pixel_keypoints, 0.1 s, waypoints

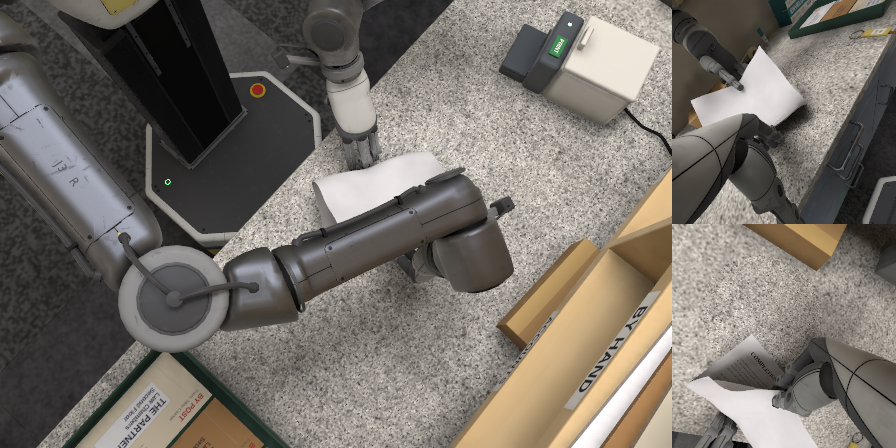R 99 0 876, -51 -52 69, 22 69 68, 0, tips 17 42 135, 26 54 136, 7 53 137, -11 52 131. L 13 -163 977, -5 9 99, -39 -92 7, 104, tips 9 10 133, 25 -112 135, 6 -113 135, -11 -113 131. Camera 953, -1 -23 -97

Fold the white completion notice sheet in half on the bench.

R607553482559489494562507495t502516494i497490496m499494496r500501500 L511311490493300492520390491t500500500i500500500m501500499r500500500
